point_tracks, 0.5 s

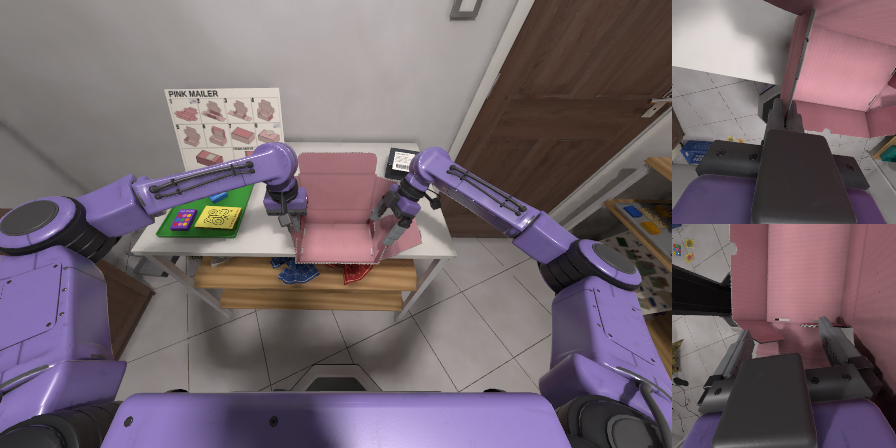R 132 12 648, -44 72 54, -20 -67 72, 94. L -115 6 613, 3 62 79, 100 -2 -2, 7. Base. Head 0 52. Camera 610, 0 -62 -79
0: (405.9, 194.5, 0.583)
1: (388.1, 241.4, 0.608)
2: (374.2, 214.5, 0.689)
10: (283.8, 193.8, 0.519)
11: (297.8, 225.1, 0.613)
12: (288.1, 225.3, 0.614)
base: (0.000, 0.000, 0.000)
head: (-0.001, 0.909)

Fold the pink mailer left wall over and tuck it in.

0: (404.6, 197.1, 0.586)
1: (384.0, 240.7, 0.622)
2: (373.8, 214.8, 0.693)
10: (284.0, 194.8, 0.521)
11: (296.9, 225.9, 0.615)
12: (289.5, 226.1, 0.616)
